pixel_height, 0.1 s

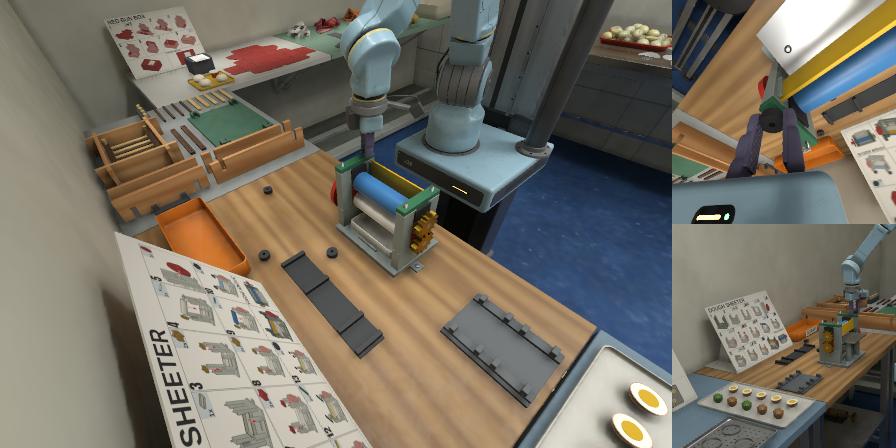R 47 344 568, 0 100 1, 19 1 -98, 23. Base. Camera 539, -4 70 71, 100 6 0

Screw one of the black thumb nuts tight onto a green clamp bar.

R365149196501558499477 B500500500
